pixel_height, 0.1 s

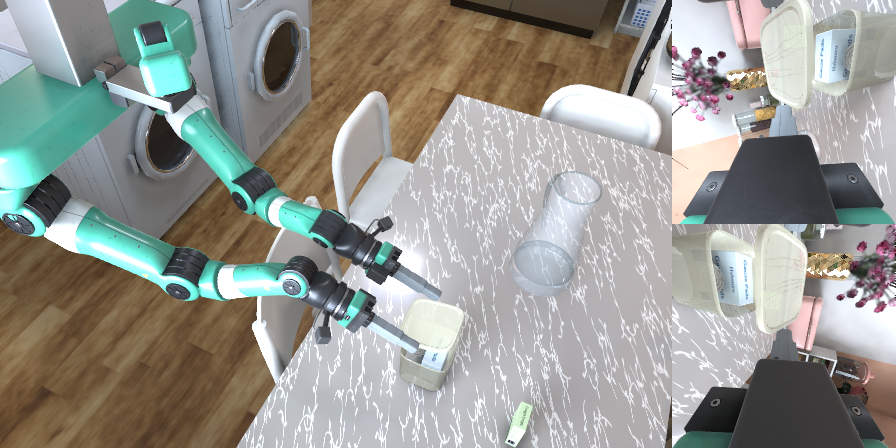R 141 938 534, 86 33 -40, 29 -94 -14, 0. L 196 938 648, 85 33 -41, -30 94 14, 0. Base. Camera 1115, 0 75 66, 100 0 0

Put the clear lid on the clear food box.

R410348158500499500500 L431299159500501500501
